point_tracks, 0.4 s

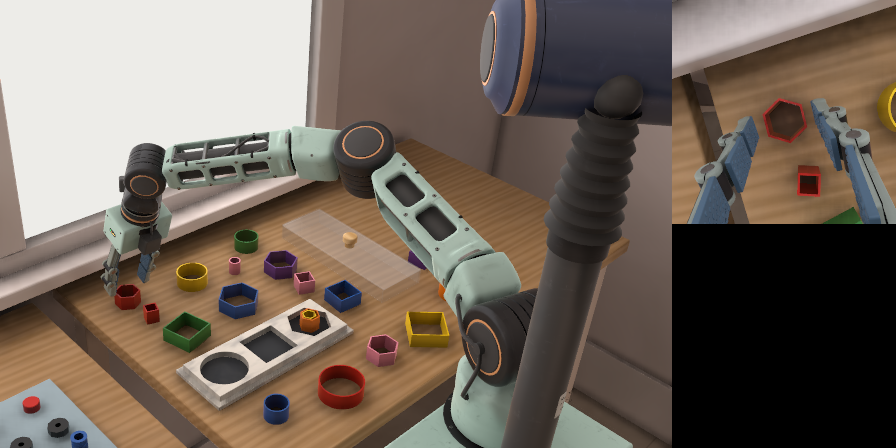R -379 98 1531, -29 65 70, 74 -32 59, 55. Base. Camera 970, 7 -85 -52
0: (134.6, 234.5, 1.447)
1: (108.3, 284.3, 1.509)
2: (144.9, 269.4, 1.554)
base: (0.000, 0.000, 0.000)

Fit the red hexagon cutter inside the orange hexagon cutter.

0: (134.9, 243.8, 1.457)
1: (108.5, 292.8, 1.519)
2: (144.9, 277.8, 1.564)
